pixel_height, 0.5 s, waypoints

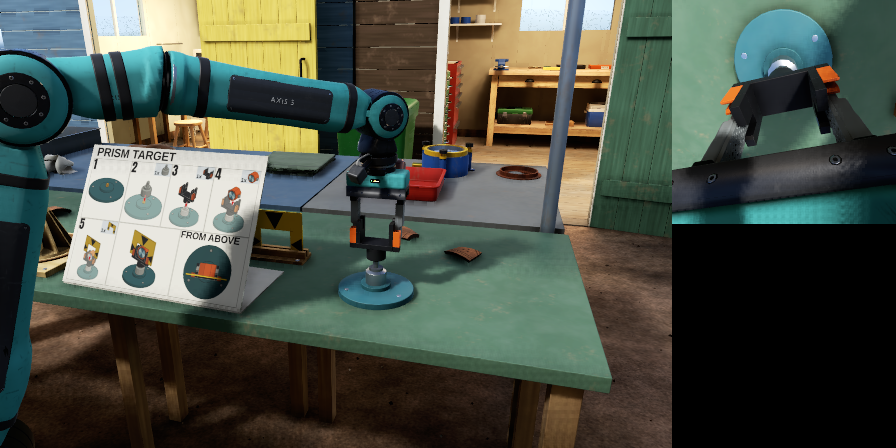R 75 358 953, 0 100 0, -96 0 29, 71. Base. Camera 484, 0 34 94, 100 1 0

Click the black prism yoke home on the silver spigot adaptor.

R376244099500500500490 B500500500
